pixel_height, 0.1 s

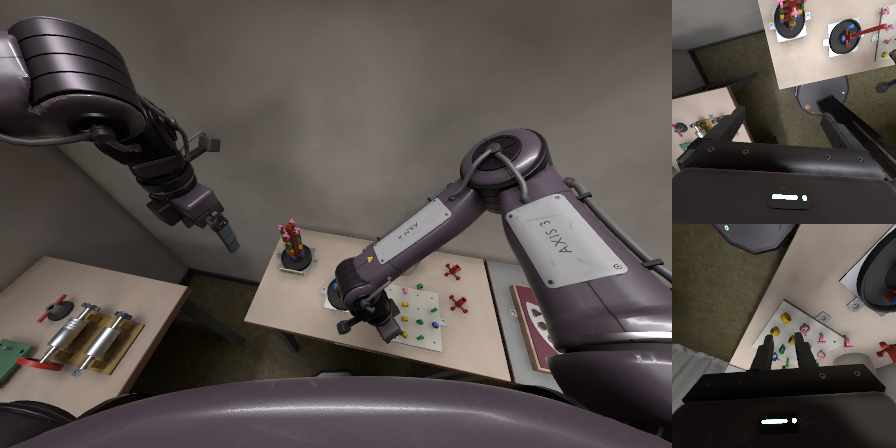R 145 656 167, 36 93 1, -41 15 90, 29. L -245 353 258, 0 100 0, 87 0 -48, 110. Base. Camera 757, 0 78 62, 100 0 0

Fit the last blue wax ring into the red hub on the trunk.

R406325093496492503500 L209232404500500500500 B500500500
